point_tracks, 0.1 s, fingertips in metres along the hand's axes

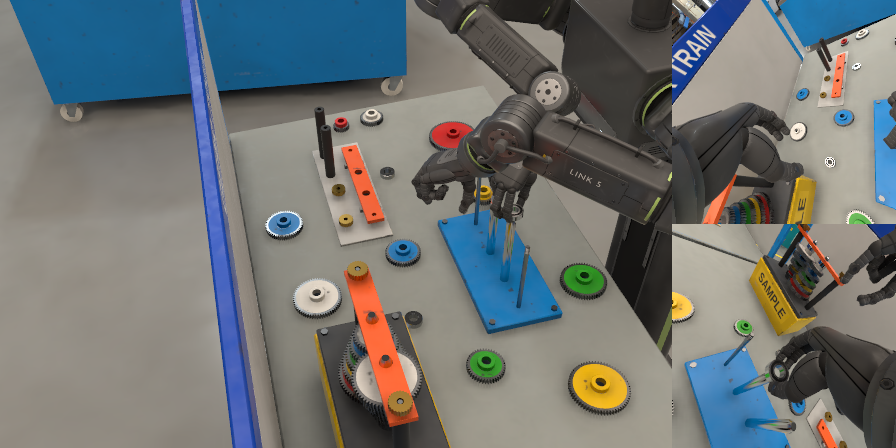R 301 -26 1217, 8 71 70, -74 51 -44, 25, tips 12 20 104, 20 59 105, 5 57 105, -9 36 47, -18 35 43. L 167 -35 1085, 8 72 69, 83 33 -44, 42, tips 13 -12 105, 20 -66 105, 5 -66 105, -8 -34 56, -18 -33 50. Base. Camera 1047, -8 -71 -70
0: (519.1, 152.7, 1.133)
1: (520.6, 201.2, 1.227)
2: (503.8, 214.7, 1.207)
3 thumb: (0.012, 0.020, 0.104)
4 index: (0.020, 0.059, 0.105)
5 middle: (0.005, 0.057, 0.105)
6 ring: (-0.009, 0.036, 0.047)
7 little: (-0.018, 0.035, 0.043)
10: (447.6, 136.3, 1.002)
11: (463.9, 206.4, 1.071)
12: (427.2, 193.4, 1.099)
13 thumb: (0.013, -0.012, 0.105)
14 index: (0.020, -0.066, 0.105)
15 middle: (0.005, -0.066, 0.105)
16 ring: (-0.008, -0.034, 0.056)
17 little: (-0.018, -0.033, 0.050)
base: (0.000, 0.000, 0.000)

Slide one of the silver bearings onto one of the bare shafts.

0: (517.9, 158.9, 1.145)
1: (516.6, 208.8, 1.235)
2: (505.6, 217.8, 1.221)
3 thumb: (0.014, 0.035, 0.100)
4 index: (0.019, 0.051, 0.103)
5 middle: (0.005, 0.051, 0.103)
7 little: (-0.018, 0.034, 0.043)
10: (447.3, 136.3, 1.002)
11: (463.7, 206.4, 1.072)
12: (427.0, 193.5, 1.099)
13 thumb: (0.012, -0.012, 0.104)
16 ring: (-0.008, -0.034, 0.055)
17 little: (-0.018, -0.033, 0.051)
